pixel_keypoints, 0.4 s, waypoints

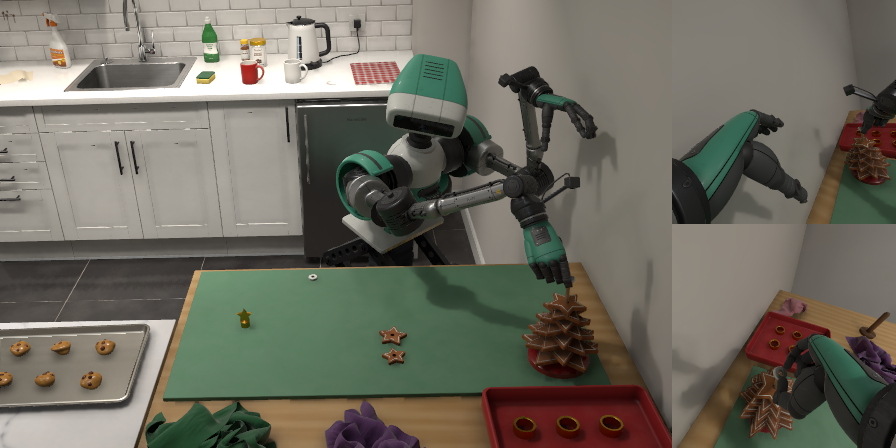R 483 121 1545, 45 80 41, -7 48 -87, 6, tips 18 33 106, 18 62 107, 7 45 64, -10 43 58, -22 41 52. L 548 -201 1772, 8 98 -18, -59 19 78, 96, tips 15 12 123, 21 -106 124, 4 -106 125, -12 -107 122, -28 -104 102. Base. Camera 1093, -3 -87 -49

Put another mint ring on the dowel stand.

R709526505727588503729596507t500504498i500497499m500500501r500500500l500500500 L719303500t500500500 B500500500
